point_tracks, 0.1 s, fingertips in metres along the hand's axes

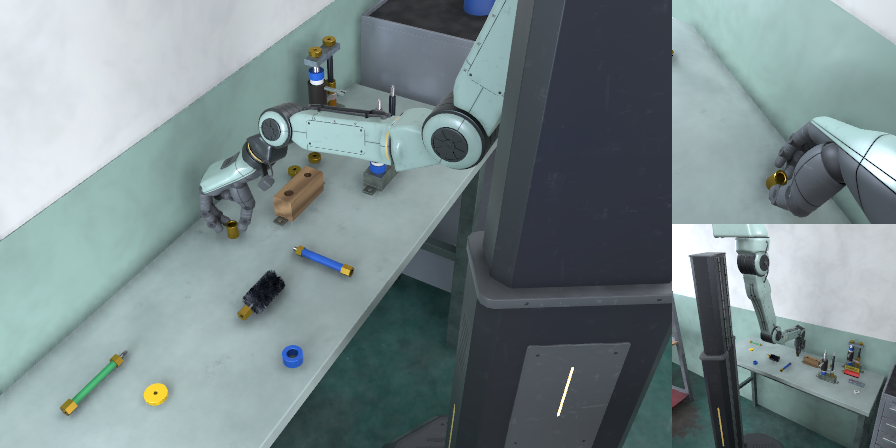R -210 -3 1404, 3 75 66, -98 -11 16, 22, tips 20 33 149, 31 78 150, 8 69 150, -13 48 80. Base. Camera 952, -3 -75 -66
0: (221.1, 173.2, 1.325)
1: (239.3, 222.5, 1.401)
2: (219.2, 220.3, 1.408)
3 thumb: (0.020, 0.033, 0.149)
4 index: (0.031, 0.078, 0.150)
5 middle: (0.008, 0.069, 0.150)
6 ring: (-0.013, 0.048, 0.080)
base: (0.000, 0.000, 0.000)

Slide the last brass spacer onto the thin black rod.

0: (221.1, 173.3, 1.325)
1: (235.2, 222.1, 1.402)
2: (223.5, 220.8, 1.406)
3 thumb: (0.020, 0.039, 0.147)
4 index: (0.031, 0.075, 0.149)
5 middle: (0.008, 0.068, 0.149)
6 ring: (-0.013, 0.048, 0.077)
